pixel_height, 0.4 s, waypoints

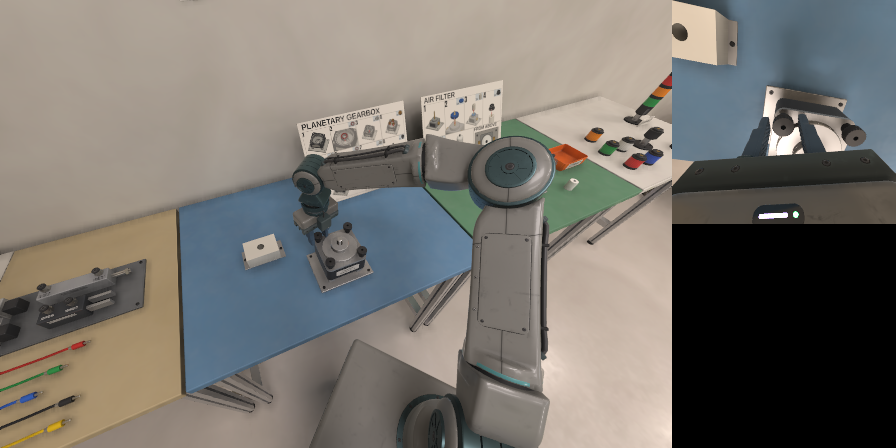R -50 573 435, 0 100 1, 78 -1 62, 37. Base. Head 26 50. Camera 689, 0 77 64, 100 0 0

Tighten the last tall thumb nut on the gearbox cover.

R317235117500502500463 B500500500
